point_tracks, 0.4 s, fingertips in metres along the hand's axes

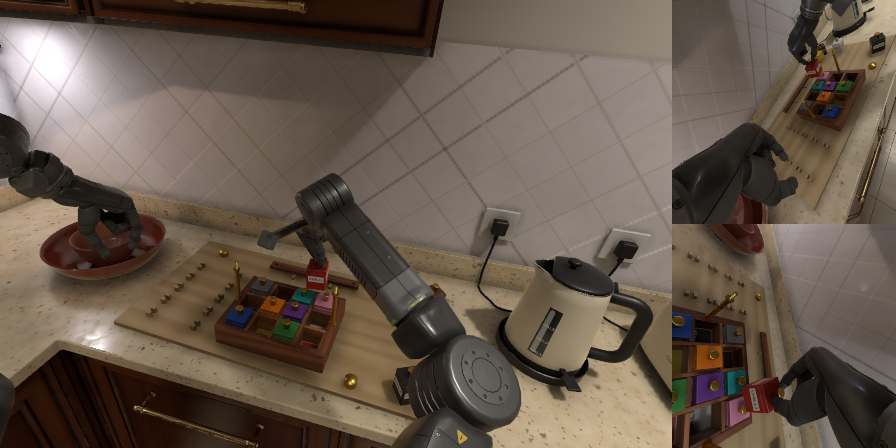R -37 71 720, 22 75 62, -49 -47 73, 3, tips 15 33 124, 16 56 126, 7 45 63, -10 42 57, -22 41 52. L -387 40 614, -8 87 48, -71 29 -64, 14, tips 15 -26 124, 15 -68 125, 7 -43 74, -10 -40 66, -22 -39 59. Base. Camera 588, 8 -87 -49
0: (300.7, 212.9, 0.645)
1: (319.7, 259.9, 0.712)
2: (314.7, 254.0, 0.728)
3 thumb: (0.015, 0.033, 0.124)
4 index: (0.016, 0.056, 0.126)
5 middle: (0.007, 0.045, 0.063)
6 ring: (-0.010, 0.042, 0.057)
7 little: (-0.022, 0.041, 0.052)
10: (100.6, 182.8, 0.556)
11: (106.7, 248.6, 0.603)
12: (128.1, 242.2, 0.625)
13 thumb: (0.015, -0.026, 0.124)
14 index: (0.015, -0.068, 0.125)
15 middle: (0.007, -0.043, 0.074)
16 ring: (-0.010, -0.040, 0.066)
17 little: (-0.022, -0.039, 0.059)
base: (0.000, 0.000, 0.000)

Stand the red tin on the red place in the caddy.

0: (289.8, 242.2, 0.564)
1: (312.2, 292.8, 0.629)
2: (307.9, 286.2, 0.645)
3 thumb: (0.017, 0.047, 0.120)
4 index: (0.018, 0.042, 0.121)
6 ring: (-0.011, 0.043, 0.056)
7 little: (-0.021, 0.041, 0.051)
10: (100.7, 182.7, 0.556)
11: (106.6, 248.6, 0.603)
12: (128.4, 242.1, 0.625)
14 index: (0.015, -0.067, 0.125)
15 middle: (0.007, -0.043, 0.073)
17 little: (-0.021, -0.039, 0.059)
